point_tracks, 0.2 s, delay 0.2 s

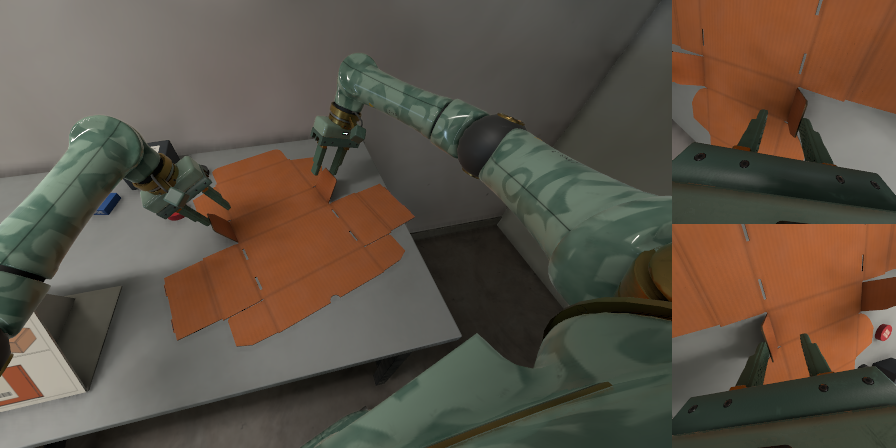R -27 -135 646, -33 73 59, -79 13 -60, 45. L -261 -26 559, 33 43 84, -78 62 -1, 45. Base. Camera 503, 0 -64 -77
0: (340.8, 121.6, 0.575)
1: (334.4, 168.3, 0.665)
2: (313.1, 168.3, 0.626)
10: (164.1, 179.2, 0.458)
11: (201.4, 220.5, 0.559)
12: (225.3, 201.6, 0.559)
base: (0.000, 0.000, 0.000)

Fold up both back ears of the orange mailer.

0: (315.2, 143.8, 0.581)
1: (311.2, 187.8, 0.669)
2: (288.9, 188.5, 0.628)
10: (211.5, 180.0, 0.507)
11: (239.1, 217.5, 0.608)
12: (260.6, 199.9, 0.608)
base: (0.000, 0.000, -0.001)
